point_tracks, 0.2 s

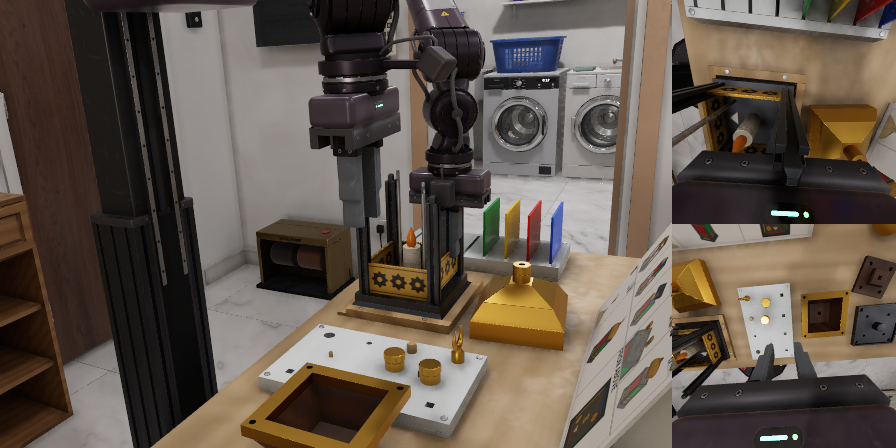R 27 -14 618, 6 95 29, -47 29 -83, 28. L 174 37 913, 6 95 29, 88 9 -47, 3. Base. Camera 376, -6 -95 -29
0: (354.9, 90.8, 0.583)
1: (370.9, 203.2, 0.638)
2: (350.7, 215.6, 0.598)
10: (448.6, 170.2, 0.877)
11: (456.1, 248.2, 0.907)
12: (441.6, 246.6, 0.918)
base: (0.000, 0.000, 0.000)

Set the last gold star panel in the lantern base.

0: (354.8, 90.8, 0.583)
1: (370.9, 203.2, 0.638)
2: (350.7, 215.6, 0.598)
10: (448.9, 176.3, 0.880)
11: (461.1, 254.3, 0.906)
12: (437.2, 251.5, 0.924)
